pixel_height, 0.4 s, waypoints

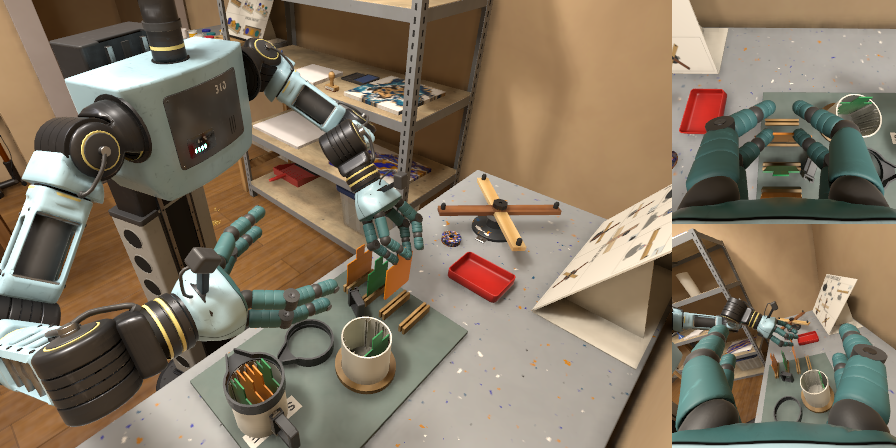R -64 328 363, 70 7 71, 67 28 -69, 112, tips 19 -66 131, 19 66 131, -19 66 131, -19 -66 131. L 117 485 560, 50 71 -51, -71 0 -70, 17, tips 19 16 131, 19 -16 131, -19 -19 132, -19 18 132. Base. Camera 663, -1 60 80, 100 2 0

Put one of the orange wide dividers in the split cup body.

R286259334500500500500t500500500i500500500m500500500r500500500 L391259224500500501501t500500500i500500500m500506498r500495498 B501500501
